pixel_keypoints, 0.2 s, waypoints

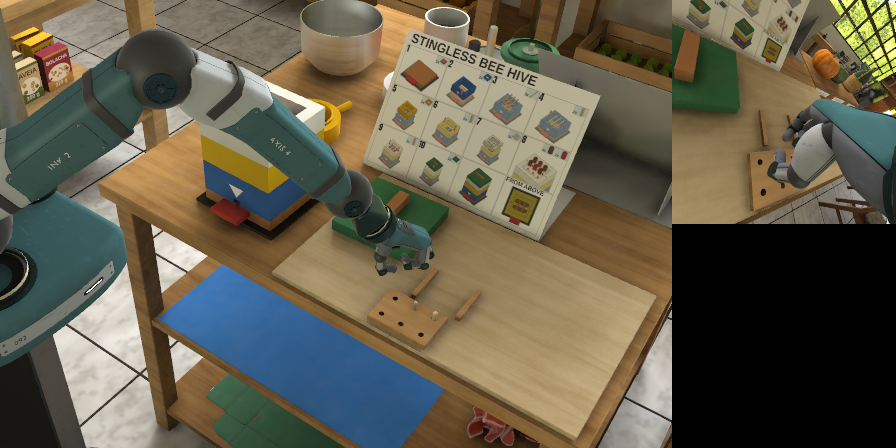R 115 85 1386, -4 75 66, 97 -14 22, 8, tips 17 29 106, 18 62 107, 7 43 73. Base. Camera 1053, 4 -75 -66

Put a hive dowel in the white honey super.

R588533499574610499586607498t500501500i500502501m500500501 B500500500
